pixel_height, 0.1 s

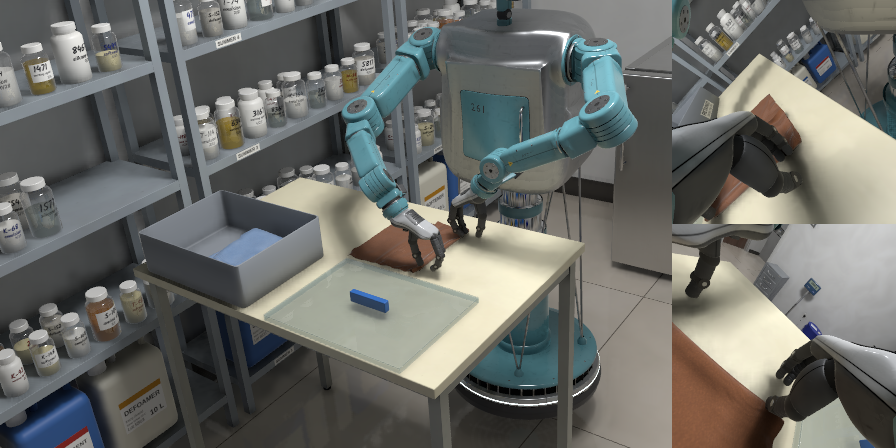R 112 926 1634, 6 100 -4, 76 -7 -65, 28, tips 15 25 124, 21 68 125, 4 68 125. L 235 927 1770, 5 100 -4, 76 -7 -64, 27, tips 15 -26 124, 21 -68 126, 4 -68 126. Base. Camera 953, -5 44 90, 99 12 0

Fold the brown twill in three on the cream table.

R429258037501500501501t500500500i500501500m500500500 L472227037501500501499t500500500i500500500m500500500 B500500500
